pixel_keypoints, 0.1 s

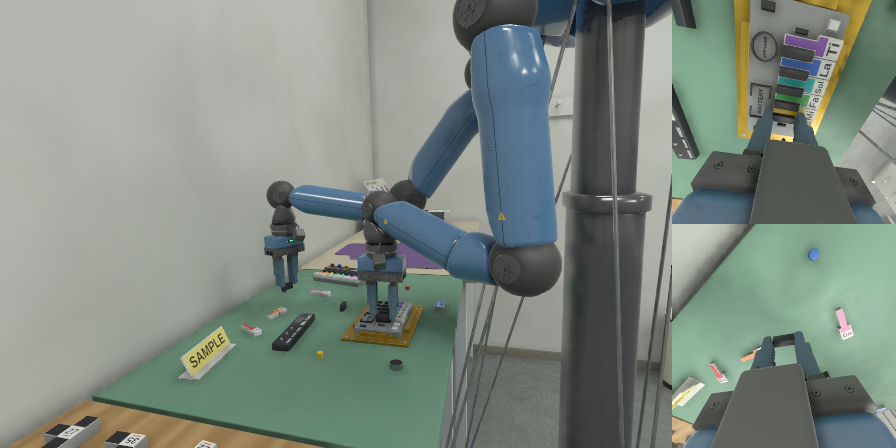R -130 148 1067, 4 99 15, 73 -13 67, 31. L 102 188 875, 5 99 15, 94 1 -34, 32. Base. Camera 1161, -5 -99 -15

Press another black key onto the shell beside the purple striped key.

R447511499443580502456576496 L544549501561631498531627503 B500500500
